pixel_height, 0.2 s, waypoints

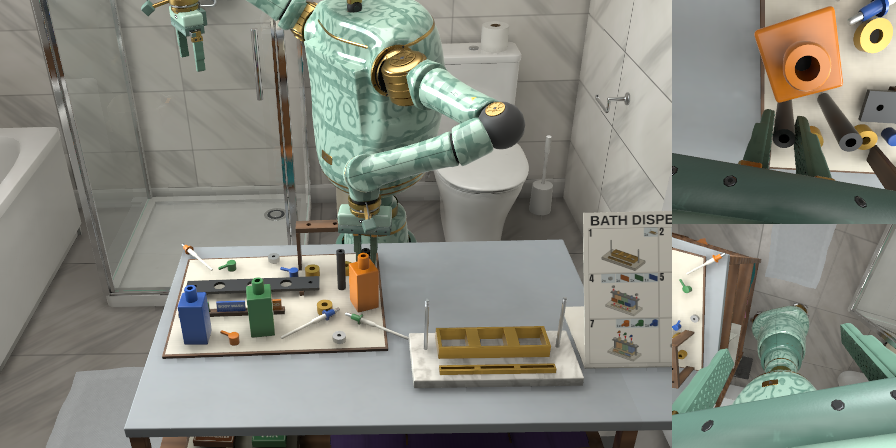R -369 613 1766, 0 100 0, -47 0 88, 110. L 34 941 1376, 1 100 0, -99 1 15, 21. Base. Camera 1032, -2 53 85, 100 3 0

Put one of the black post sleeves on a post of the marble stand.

R191058419 L365256091500500500493 B500500500
